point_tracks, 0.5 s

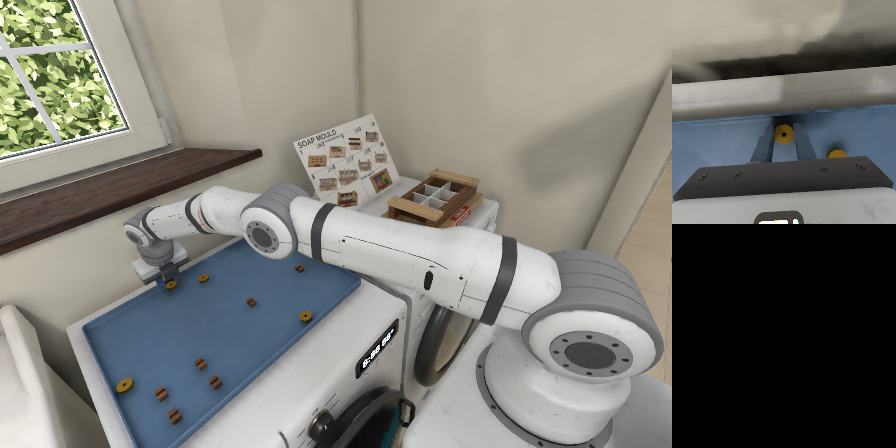R -446 160 823, -16 69 71, 67 -45 59, 26. Base. Camera 1424, -7 -84 -54
0: (158.6, 255.2, 0.738)
1: (160.7, 287.5, 0.809)
2: (177.8, 277.9, 0.837)
base: (0.000, 0.000, 0.000)

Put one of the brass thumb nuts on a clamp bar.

0: (174.4, 228.0, 0.724)
1: (178.2, 262.2, 0.798)
2: (185.2, 257.9, 0.812)
